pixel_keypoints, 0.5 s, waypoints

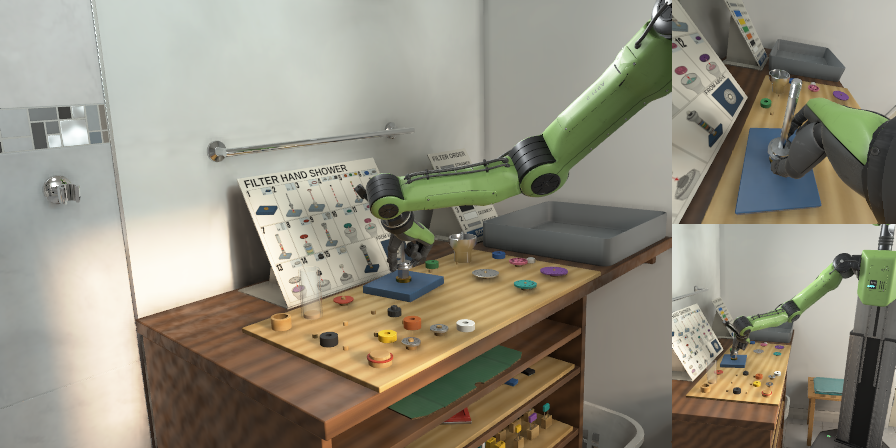R 146 86 1285, -15 83 54, 86 -15 48, 23, tips 15 21 124, 16 74 126, 7 45 63, -10 43 56. Base. Camera 427, -6 -98 -21

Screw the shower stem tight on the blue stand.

R596491517563562492571553513t500491500i500506500m500499506r500498505
